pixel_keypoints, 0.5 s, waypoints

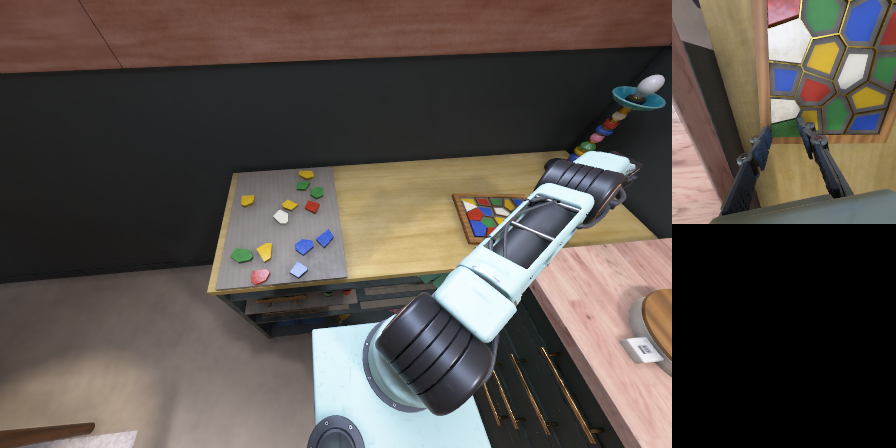R 715 21 816, 10 56 82, -24 -79 57, 45. Base. Head -6 54. Camera 1541, 0 -58 -81

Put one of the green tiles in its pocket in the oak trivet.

R729476500714522494697494505 B500500500 E500499
